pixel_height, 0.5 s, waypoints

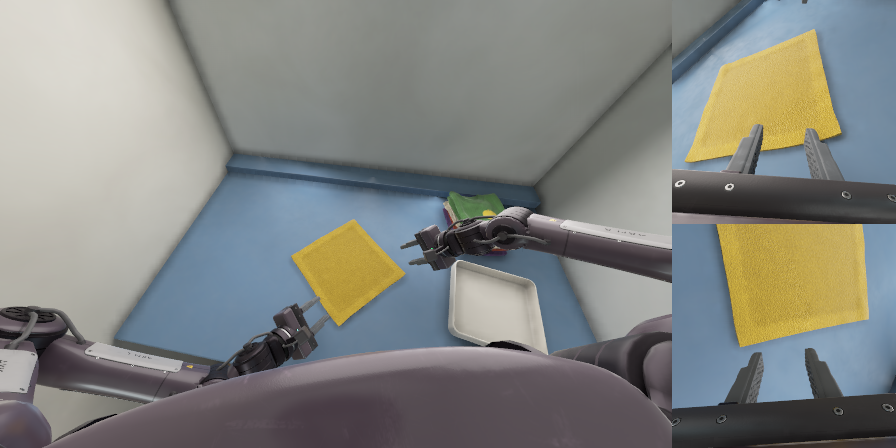R 224 605 334, -44 86 27, -46 -47 75, 44. L -44 622 174, 54 53 66, 47 46 -75, 43. Base. Camera 688, 0 80 60, 100 0 0

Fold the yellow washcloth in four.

R407243103487499485499 L312298101465483519500 B500500500
